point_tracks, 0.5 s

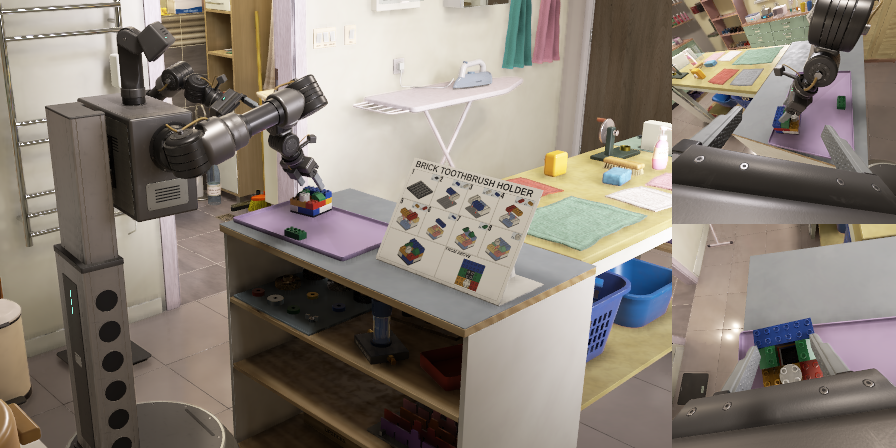R -80 -128 2678, 37 58 73, 80 20 -57, 70. L -272 -328 2658, 85 52 -14, -49 65 -58, 110. Base. Camera 870, 0 -94 -33
0: (294.8, 159.2, 2.591)
1: (299.3, 180.5, 2.704)
2: (321.1, 185.3, 2.653)
10: (218.1, 101.0, 2.674)
11: (237.9, 131.7, 2.620)
12: (260.5, 108.1, 2.695)
base: (0.000, 0.000, 0.000)

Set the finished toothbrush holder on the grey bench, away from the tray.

0: (294.7, 159.2, 2.592)
1: (294.4, 179.5, 2.716)
2: (326.0, 186.6, 2.642)
10: (218.1, 101.0, 2.675)
11: (237.9, 131.7, 2.620)
12: (260.5, 108.1, 2.695)
